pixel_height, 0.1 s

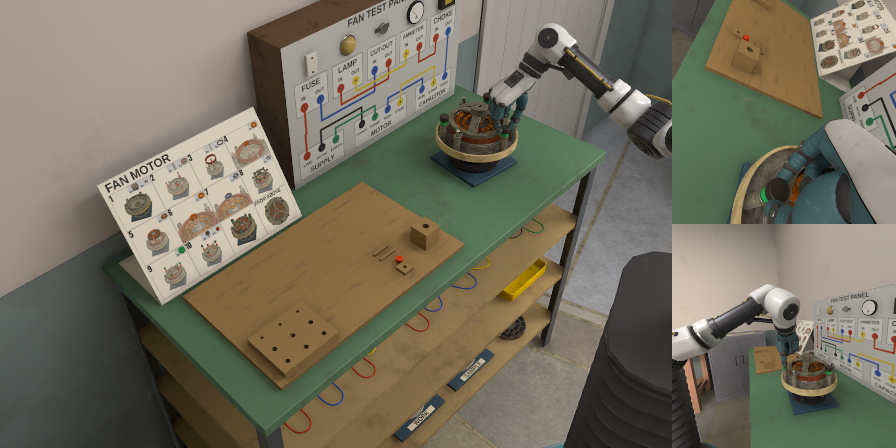R 373 942 1377, 0 100 0, -92 0 -40, 6, tips 15 33 124, 15 64 125, 7 44 71, -10 40 62, -21 40 56. Base. Camera 1098, -3 67 74, 100 4 0

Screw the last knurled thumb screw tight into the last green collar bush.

R505126156500514499494t504531485i506468485m500500498r500500498l500500499 B500500500
